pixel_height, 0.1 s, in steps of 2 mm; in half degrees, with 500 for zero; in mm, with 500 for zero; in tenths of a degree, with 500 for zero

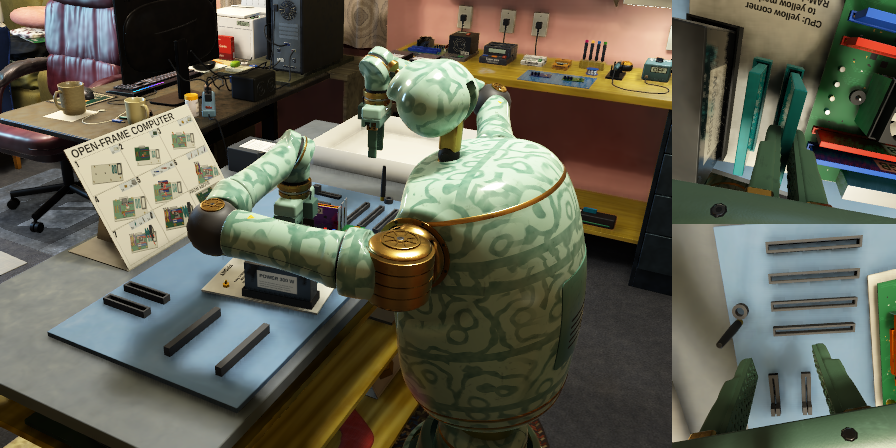R 109 590 1644, 1 100 0, -32 1 -95, 49. L -73 679 1280, 1 100 -1, 32 0 95, 8. Base. Camera 1595, 1 44 90, 100 -2 0

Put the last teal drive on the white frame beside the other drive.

R375148502 L295251452500500500492 B500500500
